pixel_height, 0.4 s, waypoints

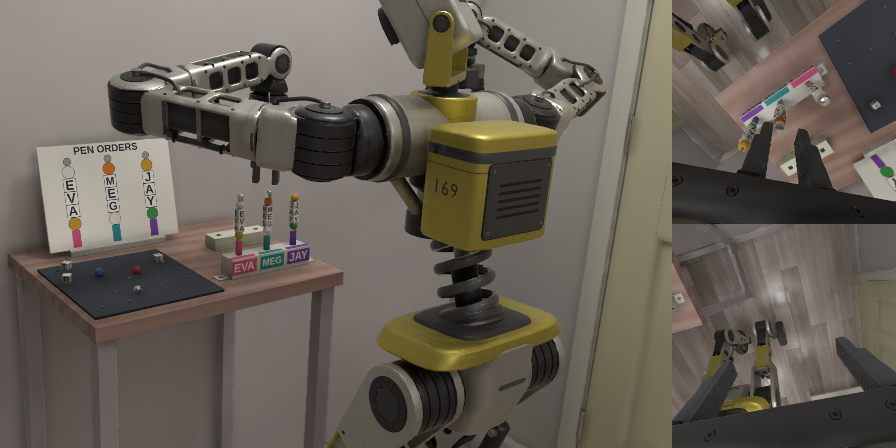R 246 230 1543, 0 100 0, 79 0 61, 110. L -110 323 1389, 0 100 0, -99 0 14, 25. Base. Camera 501, 2 28 96, 100 -6 0

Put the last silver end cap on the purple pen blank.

R451123271 L241176182500413500500 B500500500
